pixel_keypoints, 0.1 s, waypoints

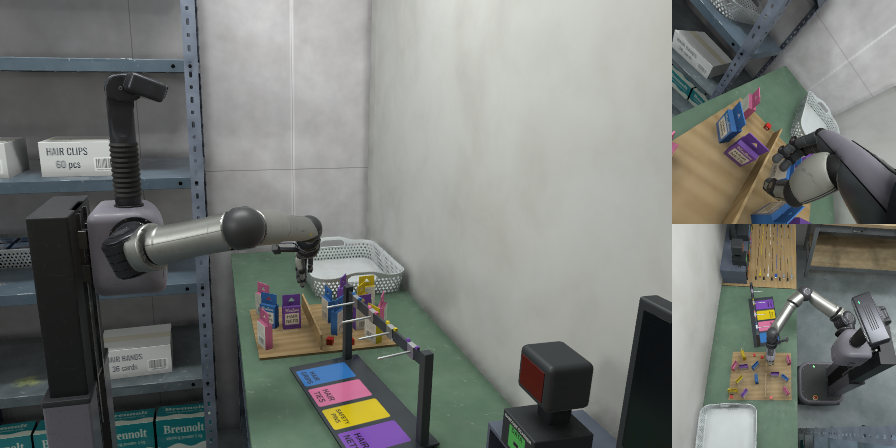R -94 159 1533, -1 97 25, -11 -25 96, 18, tips 13 24 104, 21 54 105, 5 55 105, -9 34 55. Base. Camera 721, 1 -97 -26

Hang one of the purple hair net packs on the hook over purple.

R454529538456591541454586534t499500500i500500500m500500500r500500500 B500501500
